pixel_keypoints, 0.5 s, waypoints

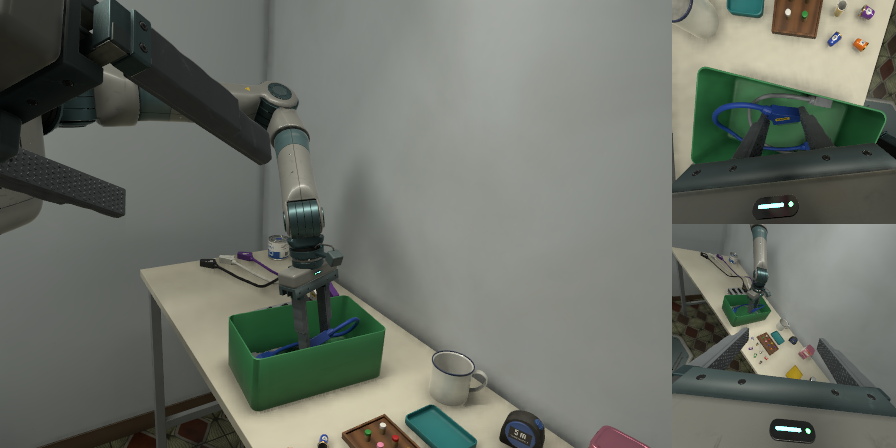R -119 -38 346, 41 25 87, 90 -27 -35, 128. L -43 241 971, 8 97 24, -63 23 -74, 55. Camera 627, 8 -95 -30

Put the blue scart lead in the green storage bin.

R178302500270464500424374500 L463627505452714512480702487
